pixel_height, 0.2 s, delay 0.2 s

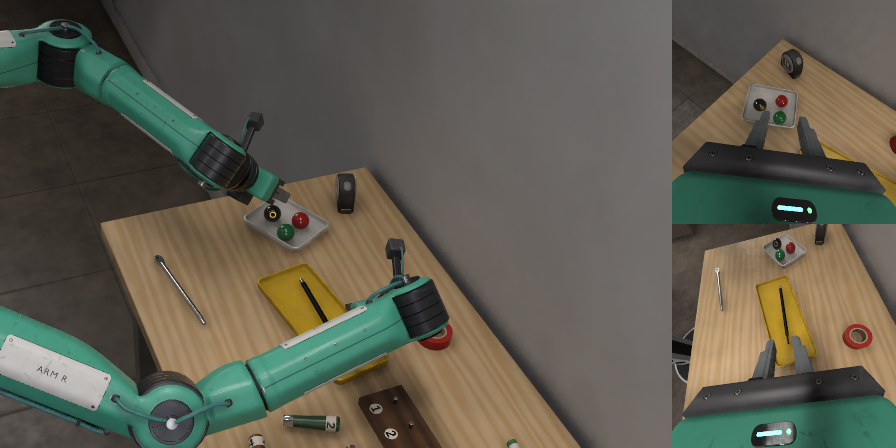R 137 1112 1122, -28 71 65, 92 0 40, 24. L -22 1113 1422, 43 70 56, 79 0 -61, 41. Camera 1265, 5 64 77, 100 -8 0

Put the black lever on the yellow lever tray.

done
